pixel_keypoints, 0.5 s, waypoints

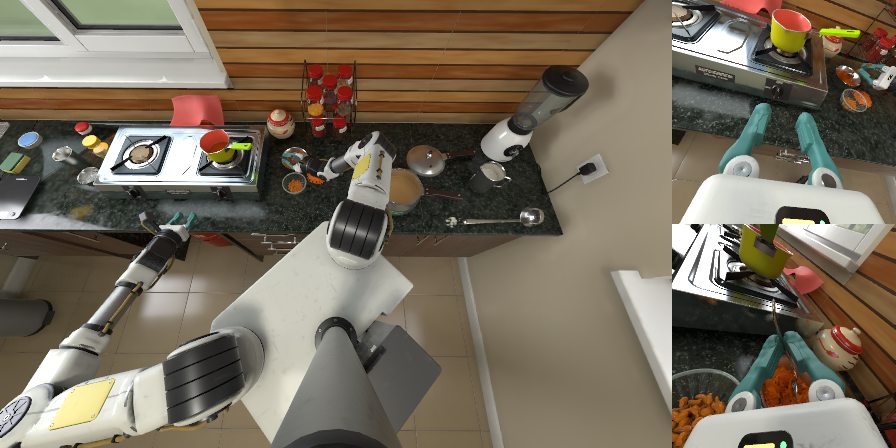R -211 -279 946, -90 -35 26, 24 -89 -38, 2. L -493 -23 736, 0 -67 74, 100 1 0, 29. Camera 913, 0 -36 -93

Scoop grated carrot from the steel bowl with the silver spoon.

R466407460440397457440393463 L329528498357488498343488498
